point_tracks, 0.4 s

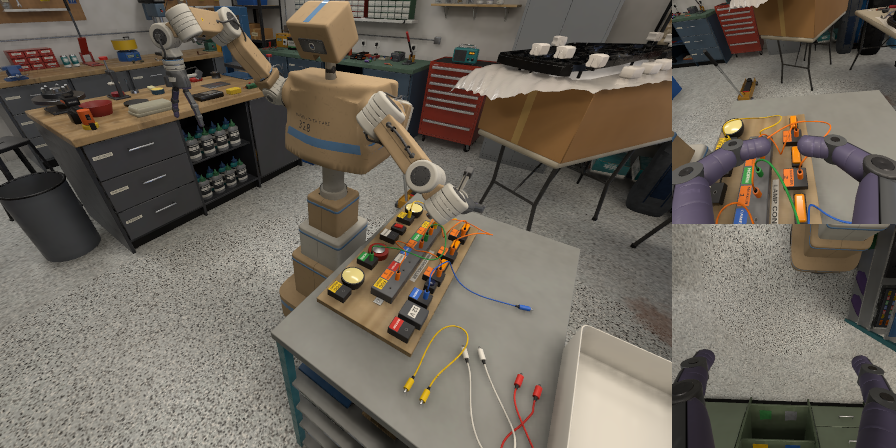R -499 -359 1014, -2 81 59, 80 37 -48, 126, tips 0 -74 146, 0 74 147. L 342 -67 825, 49 -11 86, 82 41 -41, 22, tips 0 20 130, 0 -19 131. Base. Camera 1551, 0 -80 -60
0: (176.9, 78.0, 0.943)
1: (175.5, 112.6, 1.049)
2: (199.8, 121.2, 0.979)
3: (0.000, -0.074, 0.146)
4: (0.000, 0.074, 0.147)
10: (453.0, 200.8, 0.721)
11: (467.2, 201.5, 0.816)
12: (452.1, 195.7, 0.833)
13: (0.000, 0.020, 0.130)
14: (0.000, -0.019, 0.131)
base: (0.000, 0.000, 0.000)

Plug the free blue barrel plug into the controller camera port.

0: (177.0, 77.9, 0.944)
1: (175.6, 112.6, 1.049)
2: (199.9, 121.1, 0.979)
10: (466.6, 202.6, 0.710)
11: (481.5, 208.8, 0.801)
12: (468.6, 199.0, 0.818)
